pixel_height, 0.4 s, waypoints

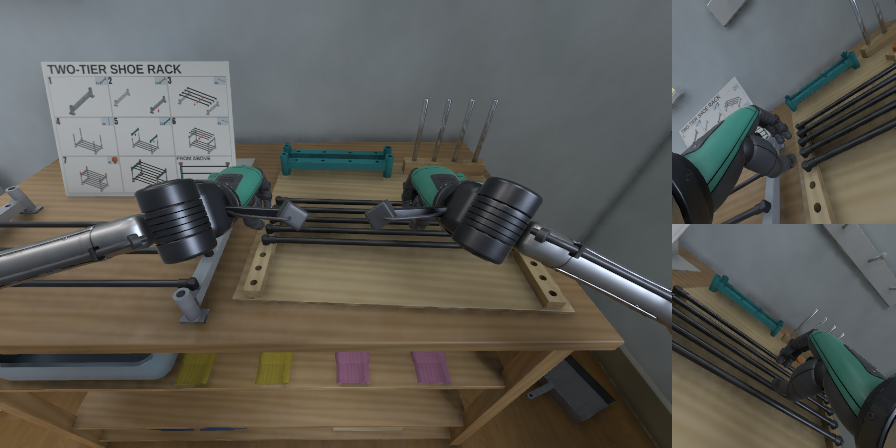R 132 301 374, 0 91 42, 0 -42 91, 23, tips 15 28 125, 23 66 126, 7 66 126, -10 40 66, -22 39 60. L -129 300 374, 0 91 42, -1 42 -91, 23, tips 15 -28 125, 23 -66 126, 7 -66 125, -10 -40 66, -21 -39 60. Base. Head 0 27. Camera 402, 0 66 75, 100 0 0

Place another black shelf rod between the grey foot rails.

R412212102500500500501t500500500i500500500m500500500r500500500l501501499 L259212102500500500500t500499500i500500500m500500500r500500500l500500499 B494426499
